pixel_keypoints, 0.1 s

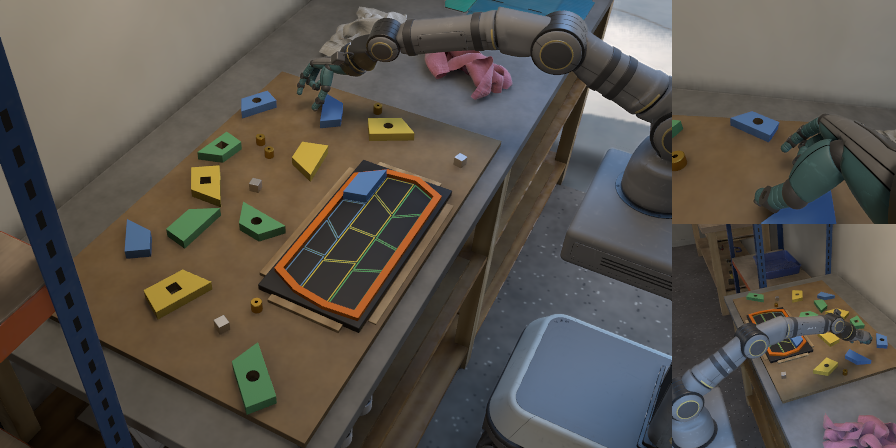R -57 -257 1563, -46 80 39, -51 -60 62, 33, tips 13 8 105, 13 71 105, 5 37 62. Base. Camera 1798, 1 -72 -69

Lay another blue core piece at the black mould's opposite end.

R499231498479319499466300499t500500500m500500500 B516500500
